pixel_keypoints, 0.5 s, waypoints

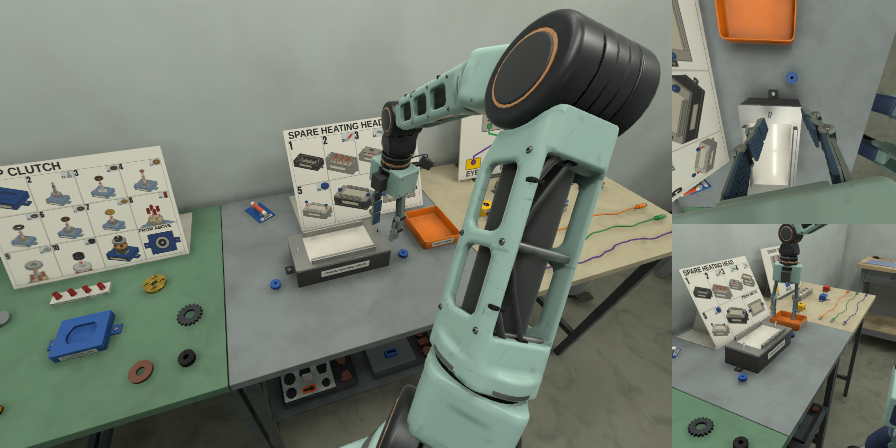R 125 2 781, -1 74 67, 56 56 -61, 61. Base. Camera 650, 0 -74 -67

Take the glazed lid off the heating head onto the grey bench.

R504449498494480531512536460 B500500500
